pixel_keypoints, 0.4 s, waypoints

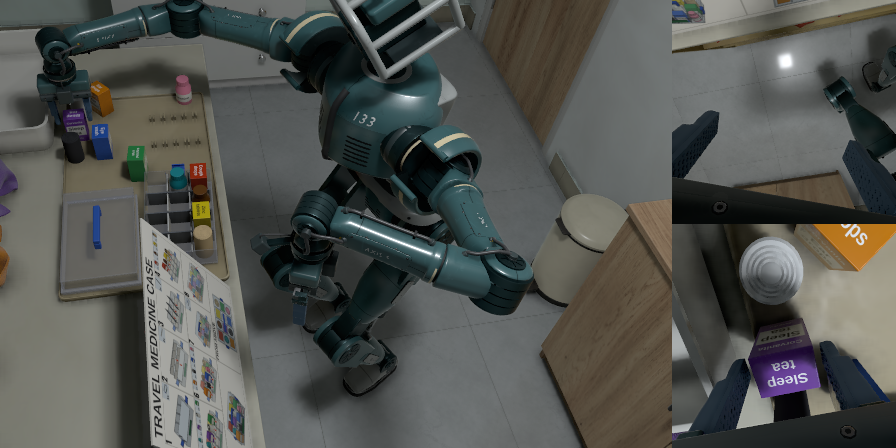R -637 -260 1607, -9 63 77, 96 -15 23, 62. L -51 118 1174, -9 63 77, 20 -75 63, 110. Base. Camera 2008, 9 -63 -77

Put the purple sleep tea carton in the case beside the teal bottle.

R227280500225341501252336499 L474537500478555500462643500 B500500500
